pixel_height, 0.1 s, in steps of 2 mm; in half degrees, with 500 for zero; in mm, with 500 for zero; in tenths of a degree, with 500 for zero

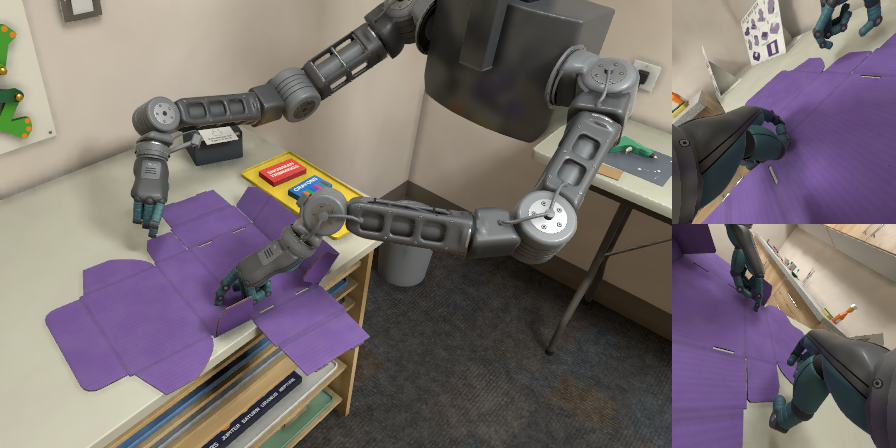R -302 722 871, -11 97 -22, 18 -20 -96, 33, tips 15 14 109, 16 80 110, 6 44 74, -10 40 66. L -89 753 728, -7 100 -2, 91 7 41, 0, tips 33 -78 95, 29 -112 120, 6 -40 64, -10 -37 59. Base. Camera 1577, 5 61 79, 100 -8 0

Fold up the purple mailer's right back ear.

R155233424500500500501t500499500i500501500m500500500r500500501 L256302407501500496501t500500500i501506503m500500500r500500500 B500500500
